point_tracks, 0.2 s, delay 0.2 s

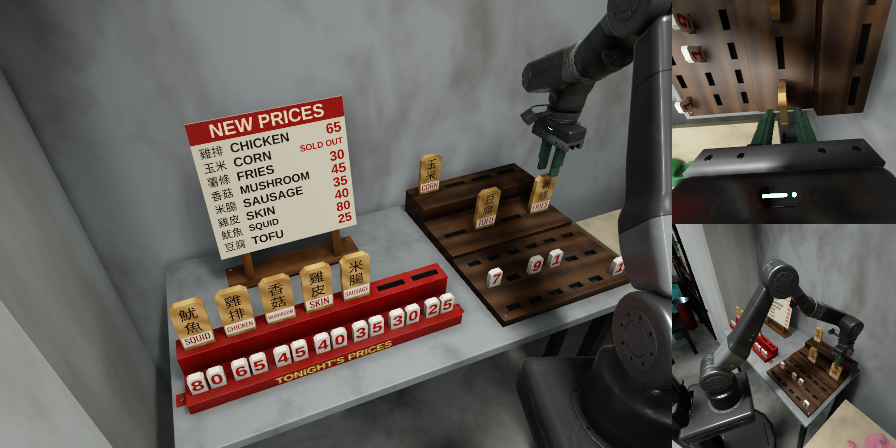R 509 -135 1049, 6 79 60, -33 -56 76, 28. Base. Camera 685, -5 -79 -61
0: (559.9, 120.0, 0.977)
1: (554.4, 171.5, 1.031)
2: (540.3, 162.3, 1.068)
base: (0.000, 0.000, 0.000)

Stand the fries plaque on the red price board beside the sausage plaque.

0: (556.1, 134.8, 0.999)
1: (550.8, 184.5, 1.053)
2: (537.1, 175.1, 1.089)
